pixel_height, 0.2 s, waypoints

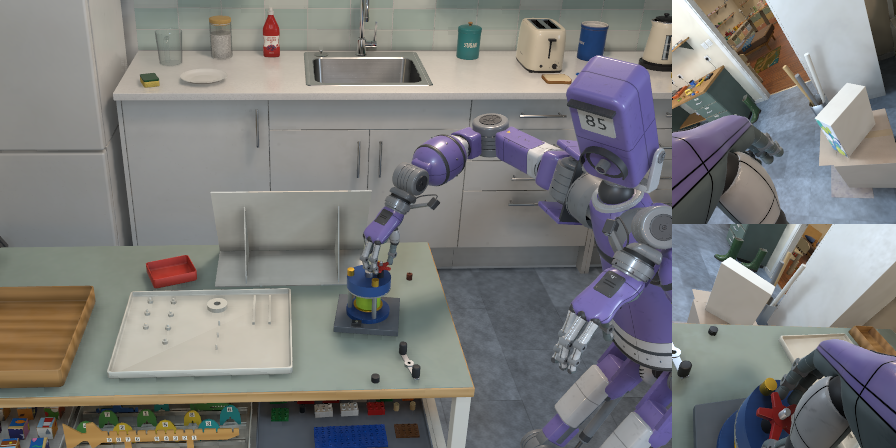R 129 1008 1699, 0 100 0, -73 0 -68, 42, tips 15 18 124, 23 75 125, 6 77 125, -10 43 55. L 413 772 1052, 0 100 0, 83 0 56, 96, tips 15 12 123, 21 -106 124, 4 -106 125, -13 -107 122. Base. Camera 1169, 1 47 88, 100 -2 0

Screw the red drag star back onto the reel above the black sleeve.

R380263162500500500502t500498500i500501500m500501500r500500500 L584345397 B500500500
